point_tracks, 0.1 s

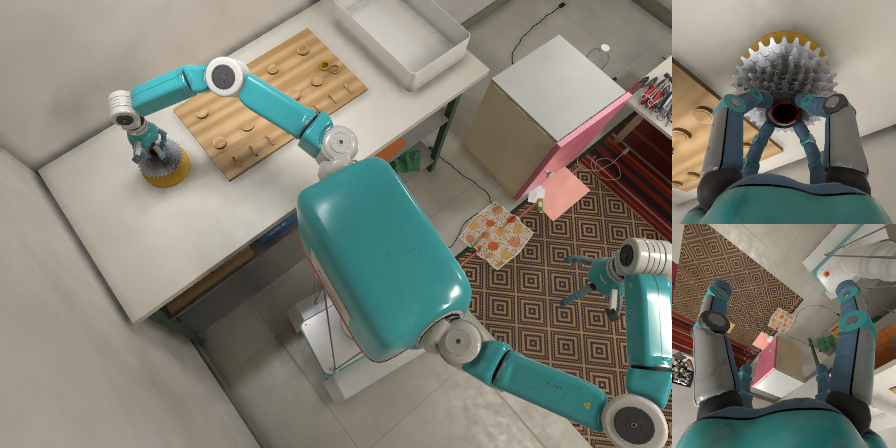R 567 140 1066, 1 37 93, -49 -81 33, 126, tips 0 -73 123, 72 0 123, 0 72 123, -72 0 123. L -537 -220 1415, 2 35 94, -68 69 -24, 38, tips 0 25 124, 25 0 123, 0 -26 123, -26 0 123. Base. Camera 1332, -1 -37 -93
0: (617.7, 270.7, 0.955)
1: (611.1, 314.2, 1.042)
2: (567.7, 258.5, 1.090)
3: (0.000, -0.073, 0.123)
4: (0.072, 0.000, 0.123)
5: (0.000, 0.072, 0.123)
6: (-0.072, 0.000, 0.123)
10: (137.4, 127.2, 1.303)
11: (146.3, 155.2, 1.408)
12: (161.3, 142.5, 1.422)
13: (0.000, 0.025, 0.124)
14: (0.025, 0.000, 0.123)
15: (0.000, -0.026, 0.123)
16: (-0.026, 0.000, 0.123)
base: (0.000, 0.000, 0.000)

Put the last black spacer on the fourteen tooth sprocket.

0: (617.8, 270.7, 0.955)
1: (611.2, 314.2, 1.042)
2: (567.8, 258.5, 1.090)
10: (137.5, 127.2, 1.303)
11: (148.3, 153.5, 1.410)
12: (159.4, 144.1, 1.421)
13: (0.000, 0.024, 0.124)
14: (0.024, -0.001, 0.123)
15: (0.000, -0.024, 0.123)
16: (-0.024, -0.001, 0.123)
